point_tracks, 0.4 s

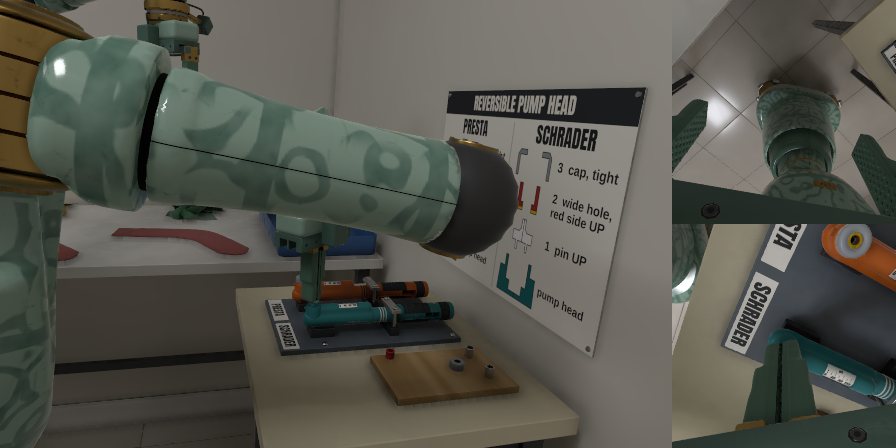R -35 95 692, -6 97 24, 58 -16 80, 1. L -279 -207 820, -6 97 24, 75 20 -63, 110. Base. Camera 330, 6 -97 -24
0: (314.6, 207.4, 0.663)
1: (305.9, 292.3, 0.684)
2: (315.1, 288.3, 0.701)
10: (166.5, 23.2, 0.792)
11: (190.3, 101.3, 0.780)
12: (148.2, 98.2, 0.861)
base: (0.000, 0.000, 0.000)

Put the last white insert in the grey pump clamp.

0: (315.0, 207.0, 0.664)
1: (302.0, 293.7, 0.677)
2: (319.3, 286.1, 0.708)
